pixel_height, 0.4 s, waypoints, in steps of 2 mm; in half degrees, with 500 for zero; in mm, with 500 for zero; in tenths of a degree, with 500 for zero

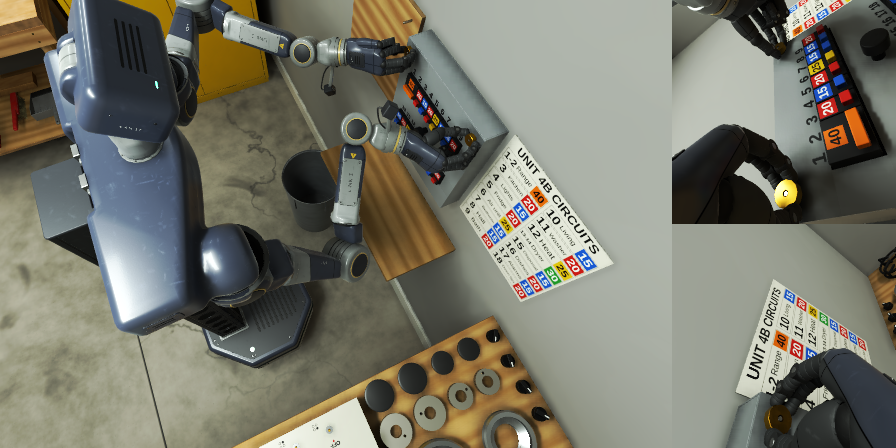R 298 655 474, 91 0 42, 41 20 -89, 18, tips 16 32 124, 24 64 125, 6 66 125, -10 43 56, -22 42 51. L 185 658 720, 91 1 42, -40 30 86, 18, tips 14 -33 123, 24 -65 125, 6 -67 126, -10 -43 56, -22 -42 51. Base. Camera 1989, 3 92 39, 100 -3 0

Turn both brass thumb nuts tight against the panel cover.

R465139667496500498488t500499500i500501500m500501500r500500500l500500500 L405051666495500498488t500501500i500499500m500499500r500500500l501501500 B500500500
